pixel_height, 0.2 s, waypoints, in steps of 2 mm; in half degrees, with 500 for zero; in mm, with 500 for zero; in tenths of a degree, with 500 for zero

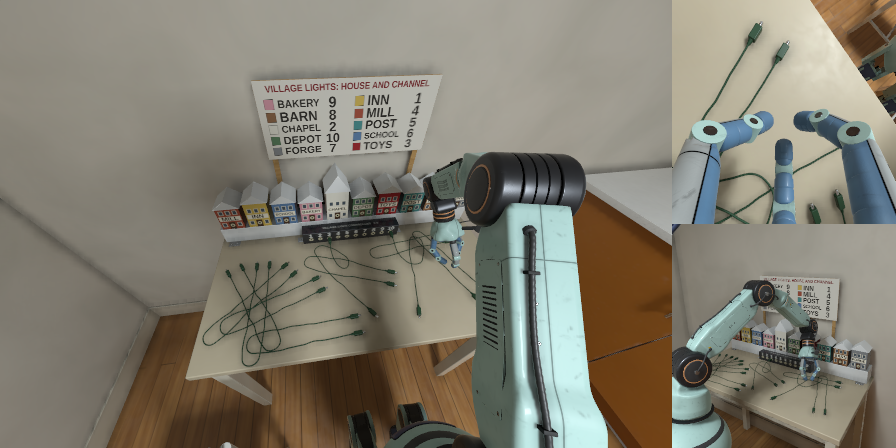R 372 599 425, 30 86 -42, -85 4 -52, 23, tips 0 -20 146, 17 9 147, -17 10 146. Base. Camera 1503, 0 71 70, 100 0 0

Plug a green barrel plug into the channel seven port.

R459261448475481505499t500500500i500500500m500500501
